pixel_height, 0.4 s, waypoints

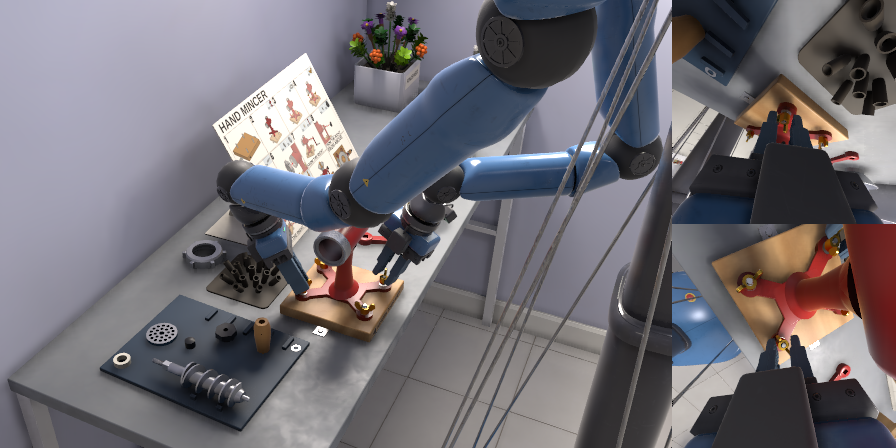R 106 842 1105, -38 92 7, -71 -34 61, 20. L -54 844 1077, 45 89 -8, -8 13 99, 21. Base. Camera 901, 1 55 83, 100 -1 0

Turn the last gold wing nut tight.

R386272058463591507501 L298280057543583493499 B500500500
